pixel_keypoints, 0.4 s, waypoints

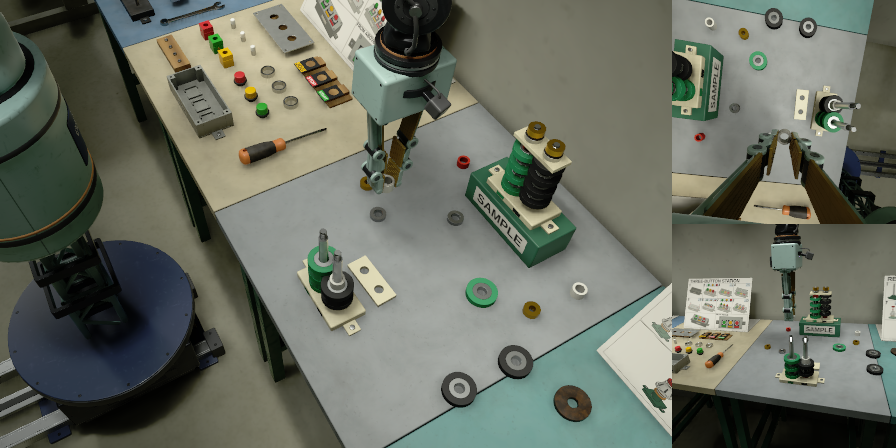R 82 -82 1028, -5 61 79, -87 36 -34, 23. Camera 970, 0 -59 -81

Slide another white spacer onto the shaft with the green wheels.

R496403436497480439477489439
